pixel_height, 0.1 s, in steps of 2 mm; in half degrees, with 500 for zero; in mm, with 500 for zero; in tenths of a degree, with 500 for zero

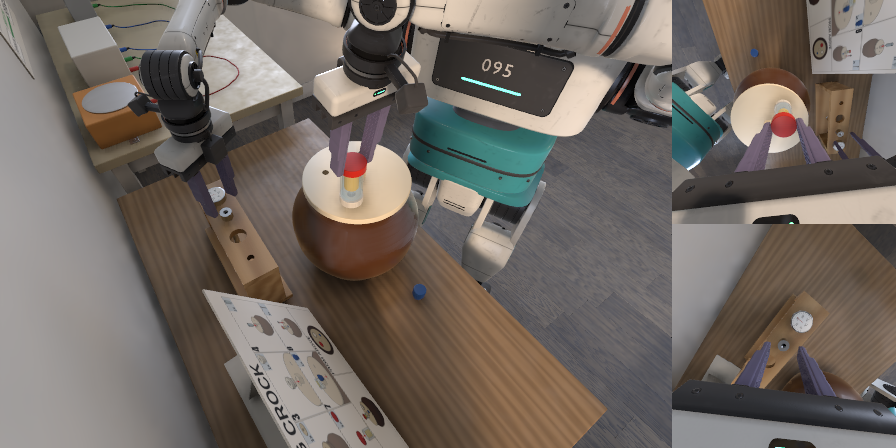R -229 528 462, 0 100 0, 46 0 89, 50. L 20 395 427, -10 98 15, -83 0 -55, 45. Base. Camera 1441, -1 80 60, 100 1 0

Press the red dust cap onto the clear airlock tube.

R220199457 L352158523500500500515 B500500500
